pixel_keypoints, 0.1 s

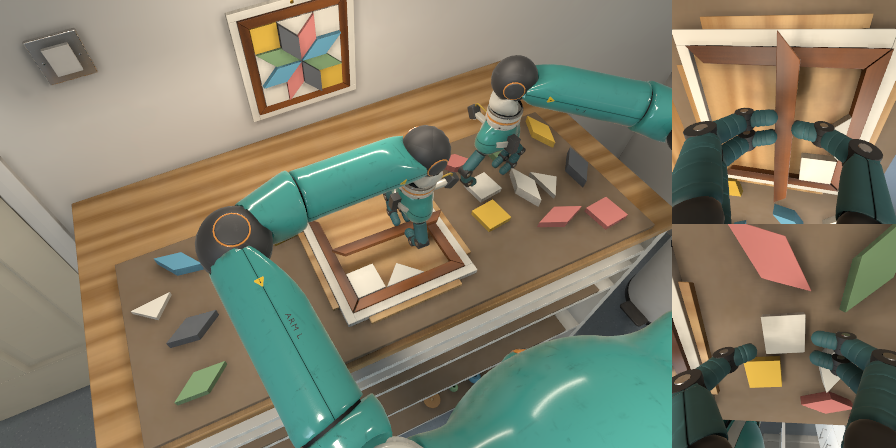R 305 -98 946, 6 60 80, 86 -44 26, 55, tips 0 -37 134, 12 36 135, -12 35 135. L 129 8 871, 0 48 88, 37 81 -45, 13, tips 0 16 130, 12 -14 131, -12 -14 131. Base. Camera 778, -6 -59 -81

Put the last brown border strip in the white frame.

R660361500632439499662415501t500500500i500499499m500500500 L561428539556486538551474531t500491495i500508496m500508496 B500500500
